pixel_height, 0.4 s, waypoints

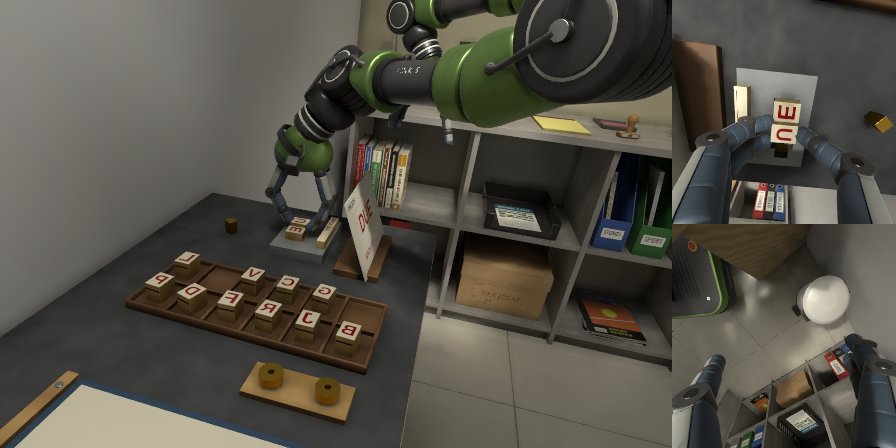R 204 239 987, 0 100 0, -69 0 72, 126, tips 0 -75 146, 12 74 147, -12 74 147. L -32 322 673, 0 100 -1, -97 1 24, 23, tips 0 20 145, 12 -19 147, -12 -20 146. Base. Camera 363, 3 44 90, 100 -8 0

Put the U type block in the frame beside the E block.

R419129125500500500500 L300222035501501501486t500488496i500511497m500509497 B500500500
